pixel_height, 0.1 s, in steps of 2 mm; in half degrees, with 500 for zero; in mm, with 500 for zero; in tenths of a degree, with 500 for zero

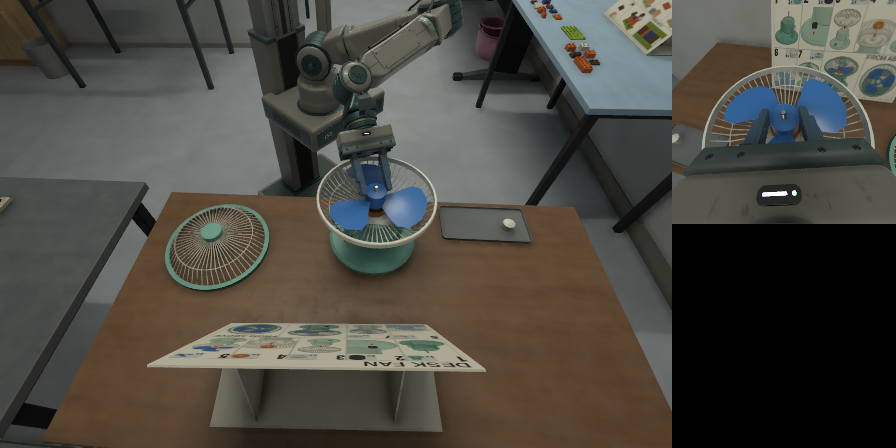R 66 485 463, 20 55 -81, -97 -1 -24, 42. Base. Camera 1430, -3 79 61, 100 3 0

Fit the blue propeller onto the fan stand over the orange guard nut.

R375187472500500500518 B500500500
